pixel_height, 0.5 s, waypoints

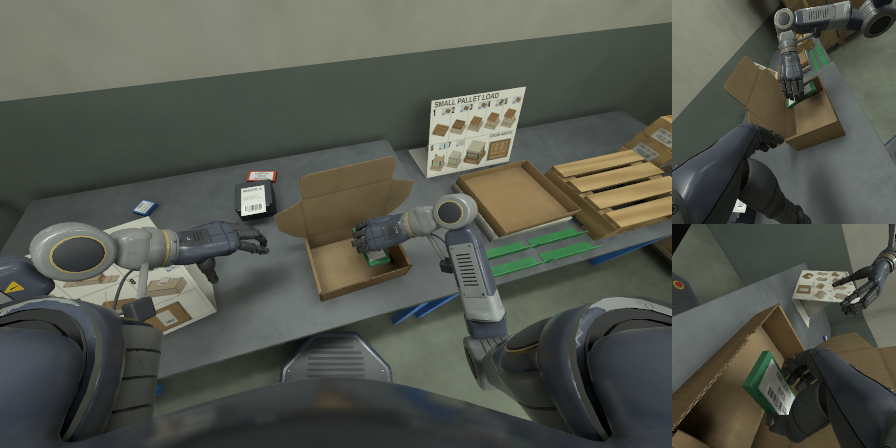R 99 545 287, -13 91 39, -95 -1 -30, 50, tips 16 17 124, 21 83 125, 4 80 125, -13 76 121, -28 77 110. L -204 445 187, 8 99 6, -82 10 -57, 96, tips 15 12 123, 21 -104 125, 4 -106 125, -13 -107 121, -28 -105 102. Base. Head 0 57. Camera 647, 0 84 54, 100 0 0

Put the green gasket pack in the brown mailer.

R369249058500500500485t503529493i499478496m501492498r500500500l500500500 Lt500500500i500498499m500500500r500500500l500500500 B500500500
